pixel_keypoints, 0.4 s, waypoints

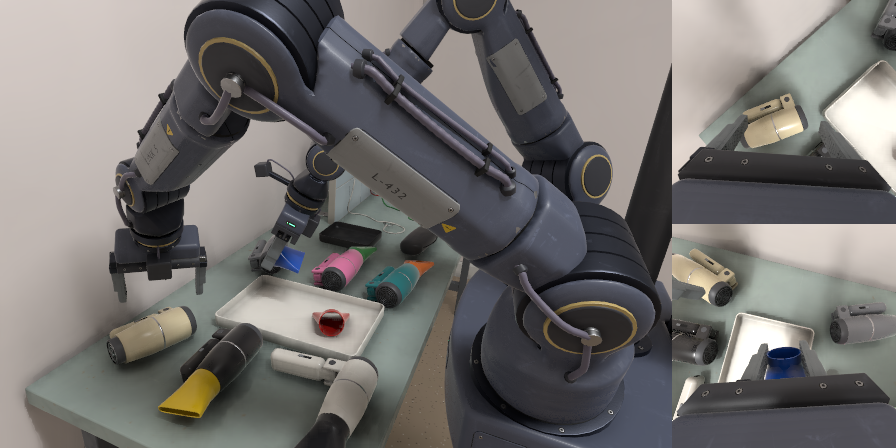R -121 59 838, -48 78 41, 9 -43 90, 44. L -278 104 712, -21 72 66, 93 -5 35, 103. Base. Camera 479, 4 -93 -38

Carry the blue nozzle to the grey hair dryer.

R462449568439537559436518544 L322518501366590501284601501 B500500500
